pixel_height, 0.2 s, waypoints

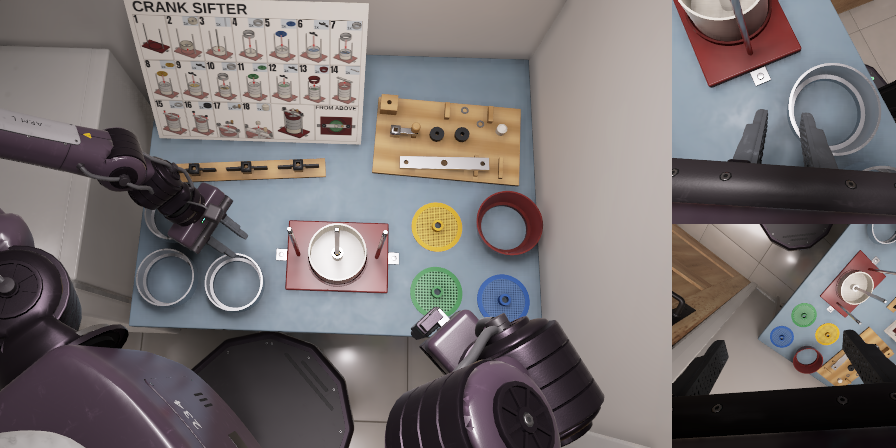R 125 589 -11, 0 100 0, -66 0 75, 110. L -193 1028 220, 48 83 -28, -51 0 -86, 30. Base. Camera 1109, 0 97 24, 100 0 0

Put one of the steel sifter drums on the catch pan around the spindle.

R463375521500500500500 L233246074499502498500 B500500500
